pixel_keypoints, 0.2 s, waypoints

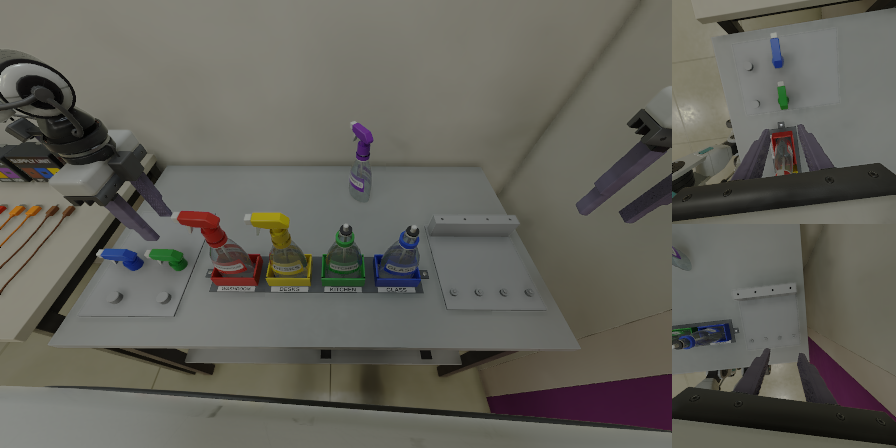R 423 -23 381, 0 62 79, 97 21 -16, 50. L -358 -2 490, 0 62 78, 0 -78 62, 50. Base. Head 3 52. Camera 1323, 0 -62 -79

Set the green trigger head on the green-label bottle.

R856375497745470499796483500 L284455584330495566316535573 B499500500 E499500
